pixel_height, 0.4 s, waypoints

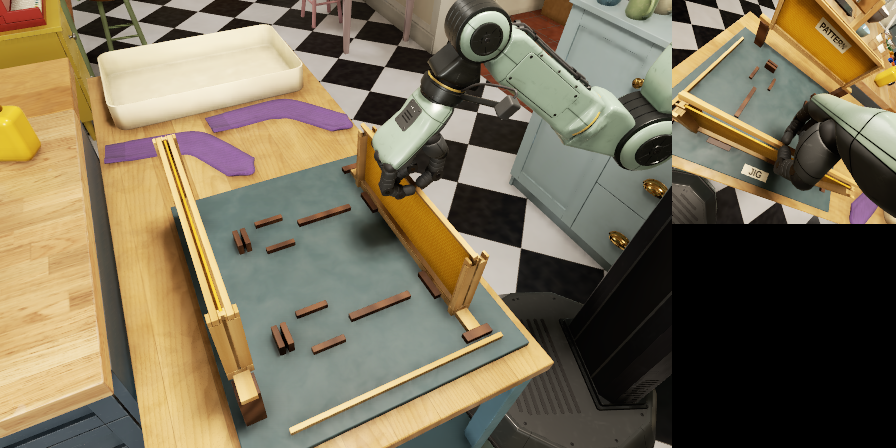R 133 505 554, 25 96 11, -92 27 -29, 0, tips 22 44 128, 25 66 131, 8 54 75, -14 45 71. Base. Camera 658, 0 73 69, 100 -1 0

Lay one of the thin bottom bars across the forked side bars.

R412191149501500499500t503518490i504483489m500500501r500500500 B500500500
